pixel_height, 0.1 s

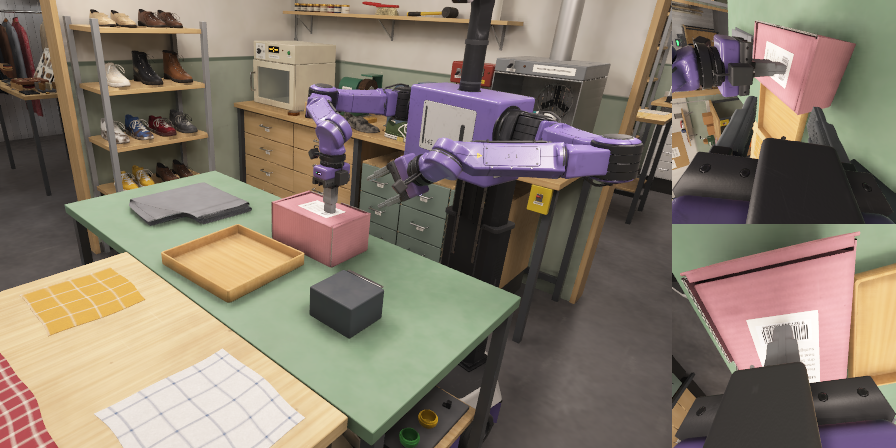R 5 481 1187, -1 100 -1, -69 -1 -73, 0. L 123 385 1077, -59 57 57, 42 82 -39, 60. Base. Camera 607, 2 41 91, 100 -5 0

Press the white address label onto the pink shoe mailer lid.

R329207126501500499500 L378190221500500500500 B500500500
